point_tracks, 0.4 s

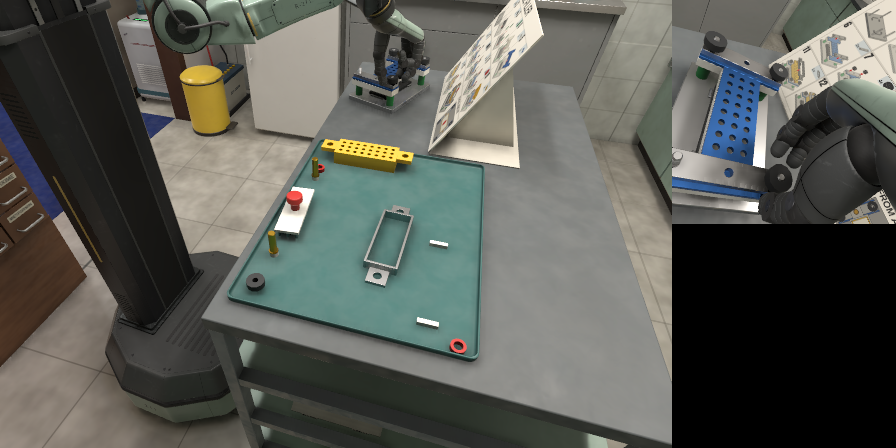R 138 -359 984, -1 74 67, 86 -34 39, 38, tips 20 28 149, 31 85 150, 8 85 150, -13 48 80. Camera 1370, 1 -74 -68
0: (397.9, 21.2, 0.903)
1: (382.5, 76.8, 0.973)
2: (401.7, 72.1, 0.995)
3: (0.020, 0.028, 0.149)
4: (0.031, 0.085, 0.150)
5: (0.008, 0.085, 0.150)
6: (-0.013, 0.048, 0.080)

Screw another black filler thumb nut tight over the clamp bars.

0: (397.9, 21.7, 0.904)
1: (384.8, 76.7, 0.976)
2: (399.5, 73.0, 0.993)
3: (0.020, 0.036, 0.149)
4: (0.031, 0.076, 0.150)
5: (0.008, 0.078, 0.150)
